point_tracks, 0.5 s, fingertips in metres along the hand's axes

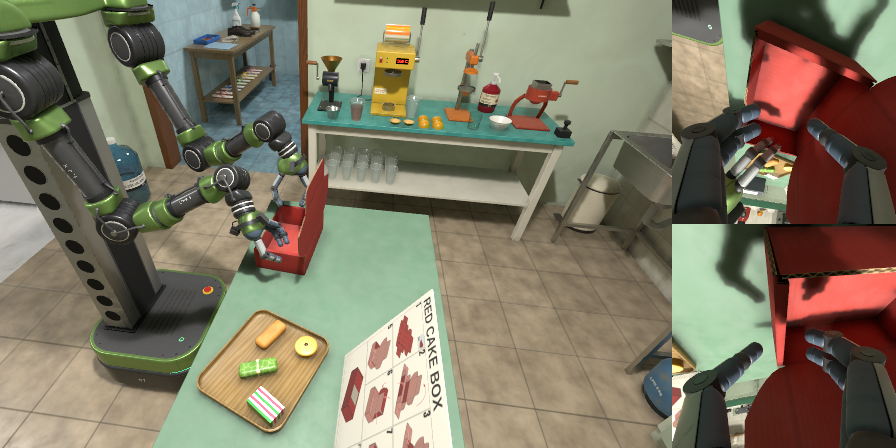R -161 73 995, 54 64 55, 10 -69 71, 47, tips 0 -32 145, 12 31 146, -12 32 147. L -141 -70 1096, -8 95 31, 99 5 11, 51, tips 0 35 145, 12 -34 147, -12 -33 146. Base. Camera 1534, 4 -79 -61
0: (250.5, 221.5, 0.929)
1: (276.2, 257.5, 0.971)
2: (281.2, 240.0, 1.019)
3 thumb: (0.000, -0.032, 0.145)
4 index: (0.012, 0.031, 0.146)
5 middle: (-0.012, 0.032, 0.147)
10: (291.5, 162.5, 1.059)
11: (301.3, 201.4, 1.099)
12: (278.6, 200.1, 1.092)
13 thumb: (0.000, 0.035, 0.145)
14 index: (0.012, -0.034, 0.147)
15 middle: (-0.012, -0.033, 0.146)
base: (0.000, 0.000, 0.000)

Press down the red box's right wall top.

0: (246.1, 241.7, 0.889)
1: (284.3, 246.3, 0.980)
2: (268.0, 233.0, 1.008)
3 thumb: (0.000, -0.033, 0.145)
4 index: (0.012, 0.033, 0.146)
5 middle: (-0.012, 0.033, 0.147)
10: (291.3, 162.5, 1.058)
11: (301.1, 201.5, 1.099)
12: (278.4, 200.2, 1.091)
